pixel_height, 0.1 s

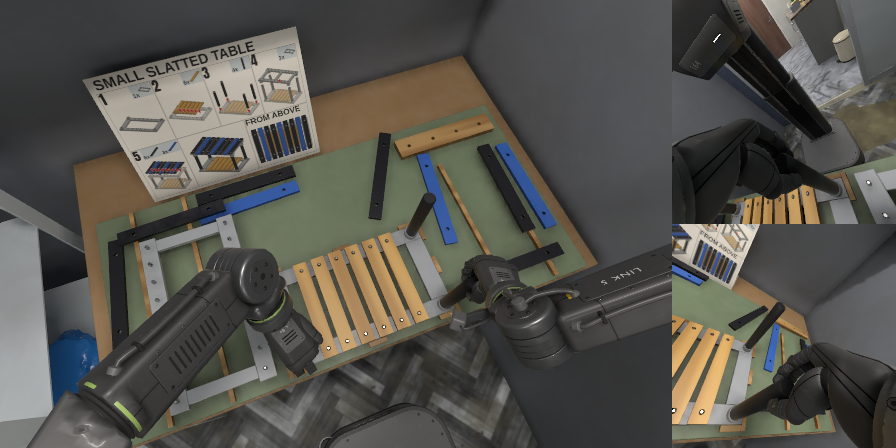R 242 648 158, -1 100 0, 13 0 99, 17, tips 12 22 104, 21 51 105, 5 52 105, -9 36 47, -18 35 43. L -56 648 45, 0 100 0, -65 0 76, 18, tips 14 -23 105, 19 -53 105, 5 -53 105, -9 -36 47, -18 -35 42. Base. Camera 847, 2 92 38, 100 -2 0

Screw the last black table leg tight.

R470283200500500499485t504519494i497489496m499488495r500499501l501499501 L293353199500500501485t498485495i499508498m500505498r500500500l500500500 B500500500
